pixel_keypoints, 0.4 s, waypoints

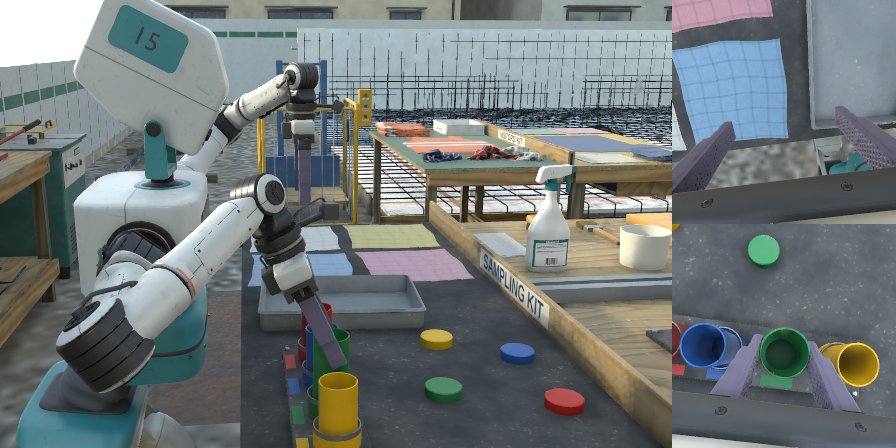R -3 188 1073, 41 87 27, 12 24 -96, 53. L -77 -75 1652, 0 97 24, 12 24 -96, 128. Base. Camera 558, 0 -97 -24

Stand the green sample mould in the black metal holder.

R464595503495681501501710505 L465372500 B500500500
